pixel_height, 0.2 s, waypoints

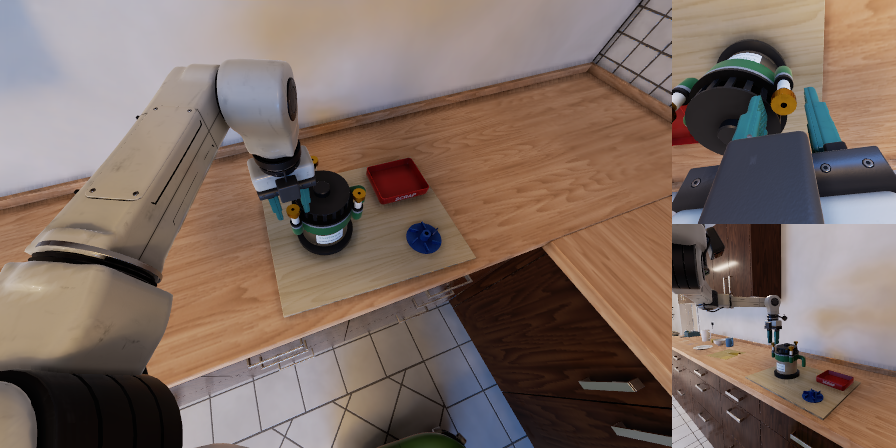R -85 397 279, 0 100 0, -94 0 -35, 42. Base. Head -14 59. Camera 600, 0 86 52, 100 0 0

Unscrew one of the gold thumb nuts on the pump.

R292208195 B500500500 E500500
